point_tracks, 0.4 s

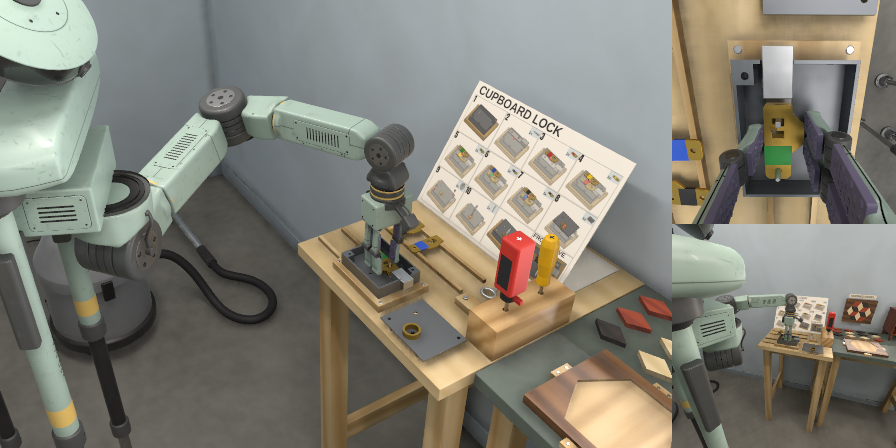R 94 66 1428, 0 82 58, -85 31 -43, 37. Base. Camera 932, 0 -82 -58
0: (385.5, 205.6, 1.359)
1: (394.7, 251.8, 1.441)
2: (371.1, 261.3, 1.416)
base: (0.000, 0.000, 0.000)

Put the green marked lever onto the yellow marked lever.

0: (385.5, 206.1, 1.359)
1: (397.8, 251.0, 1.444)
2: (367.9, 263.0, 1.413)
